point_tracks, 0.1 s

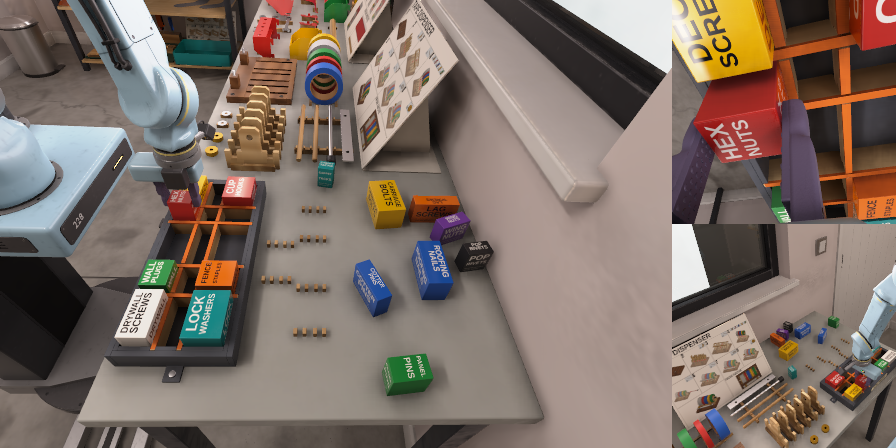R -256 -44 624, -6 69 73, 100 3 5, 40. Base. Camera 510, 6 -69 -73
0: (173.2, 141.0, 0.537)
1: (175.0, 197.8, 0.623)
2: (209.0, 198.8, 0.626)
base: (0.000, 0.000, 0.000)

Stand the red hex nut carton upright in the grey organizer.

0: (174.1, 143.8, 0.541)
1: (179.6, 200.1, 0.626)
2: (205.7, 200.8, 0.629)
